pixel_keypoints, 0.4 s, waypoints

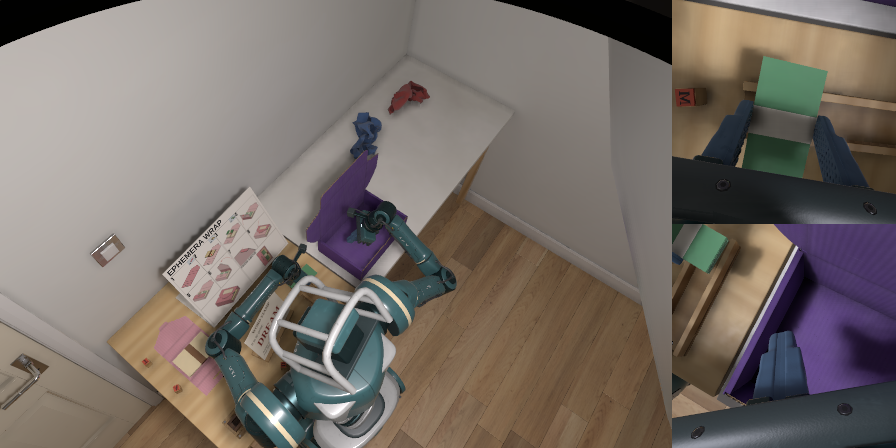R 53 55 1710, -51 44 74, -2 -87 50, 0. L -121 189 1711, 21 26 94, 74 59 -33, 54. Base. Camera 2461, 2 -50 -86

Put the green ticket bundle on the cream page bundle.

R503509448485536450485528450 L433566423452584429438566428
